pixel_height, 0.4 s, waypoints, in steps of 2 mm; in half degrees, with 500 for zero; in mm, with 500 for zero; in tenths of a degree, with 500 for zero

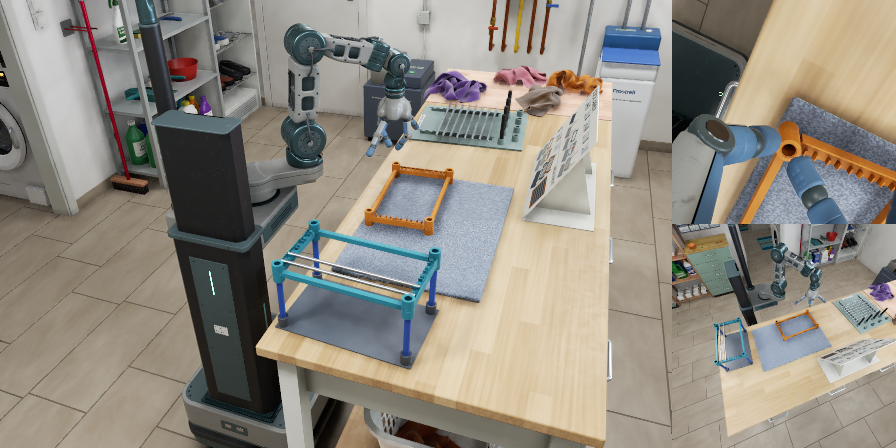R 150 817 1707, -1 100 -1, 76 0 -65, 14, tips 0 -17 157, 124 0 138, 0 17 157, -124 0 138. Base. Camera 1812, -2 55 84, 100 4 0

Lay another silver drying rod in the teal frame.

R405131484501470499501t500500501i500500500m500500500r501500501 B500500500
